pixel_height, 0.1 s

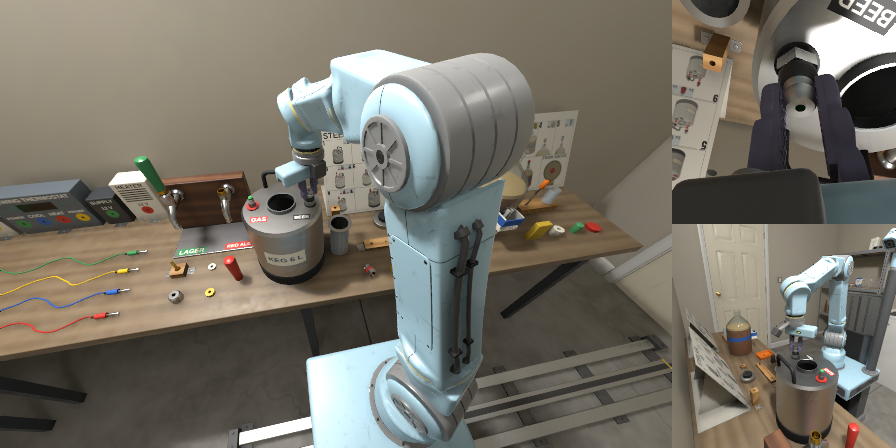R -60 368 460, 0 100 0, -76 0 -65, 18. Camera 633, 0 73 68, 100 0 0

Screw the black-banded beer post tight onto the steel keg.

R311189266500511500482
